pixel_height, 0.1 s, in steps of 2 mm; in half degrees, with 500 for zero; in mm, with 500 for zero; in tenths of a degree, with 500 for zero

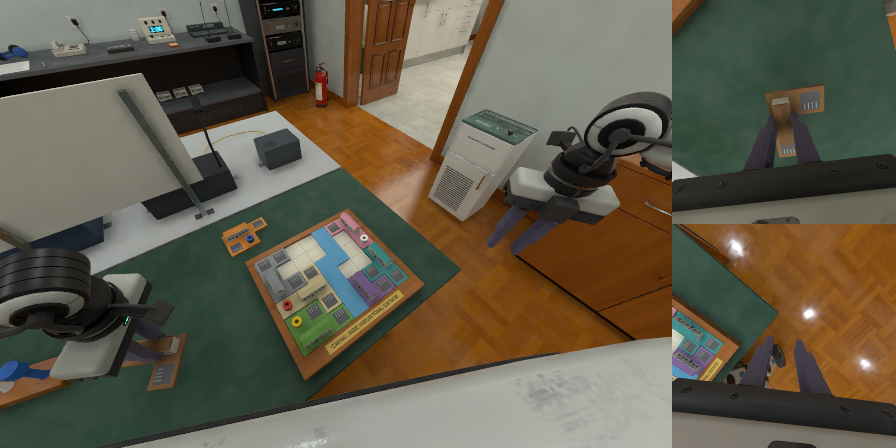R 357 394 268, 0 100 0, 92 0 -39, 34. L -342 470 88, -18 98 -3, 14 0 -99, 23. Base. Camera 1342, 0 77 63, 100 0 0

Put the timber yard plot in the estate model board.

R504243474500500500500 L186324436500516499477 B500500500
